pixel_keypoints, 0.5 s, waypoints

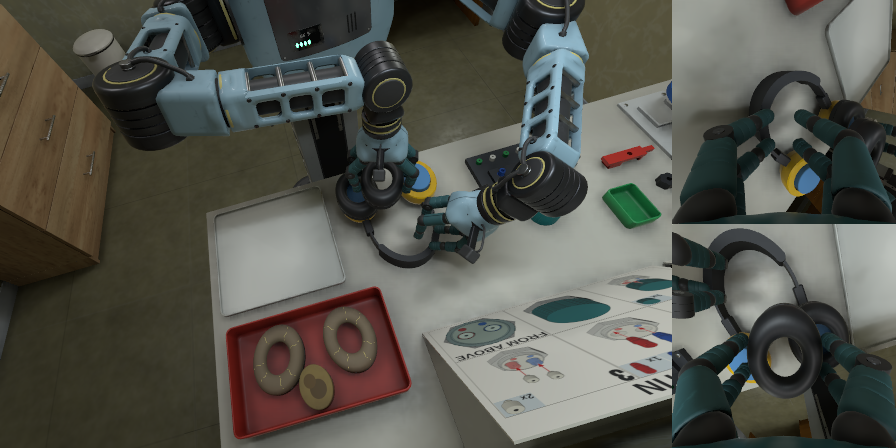R 87 -84 639, 12 49 86, -99 -3 16, 74, tips 19 -44 131, 19 46 131, -19 46 131, -19 -44 132. L 174 14 625, -43 29 85, -81 -53 -23, 20, tips 19 18 131, 19 -18 131, -19 -18 131, -19 18 131. Base. Camera 626, -13 -49 -86

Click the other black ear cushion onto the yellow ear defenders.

R586336531602398539558416514t500501500i500499500m500497500r500503500 L644481510583502507601522509t500500500i500500500m500475503r500500500 B500500500
